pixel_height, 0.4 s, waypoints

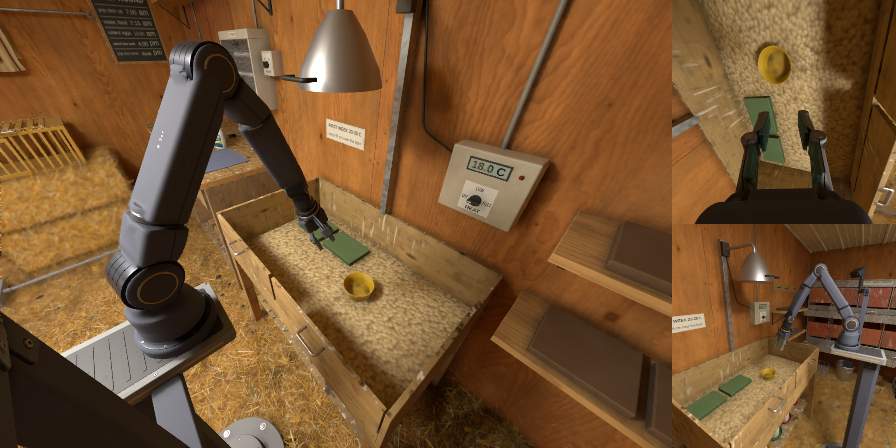R -36 496 586, 29 94 19, -79 34 -51, 36. Camera 814, 0 59 81, 100 0 0

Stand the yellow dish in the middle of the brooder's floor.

R337269177495502508500
